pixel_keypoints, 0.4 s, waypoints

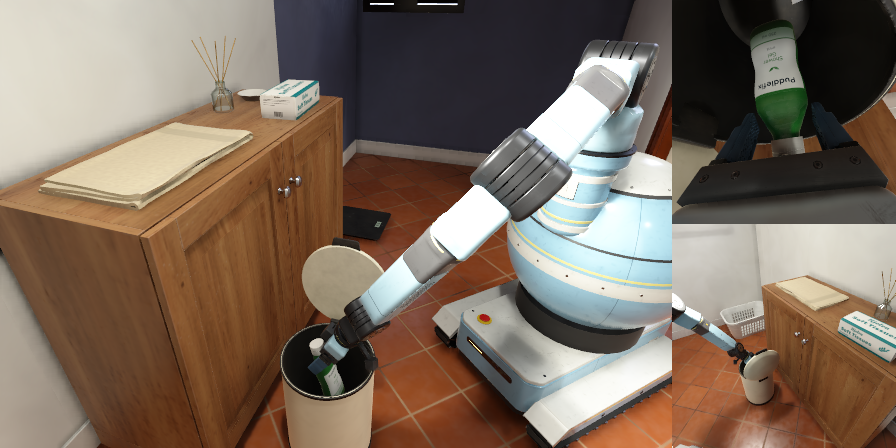R -34 342 1055, -46 61 64, -46 46 -76, 73. Camera 1185, -1 -86 -51

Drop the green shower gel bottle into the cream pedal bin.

R508666500496674507475720492
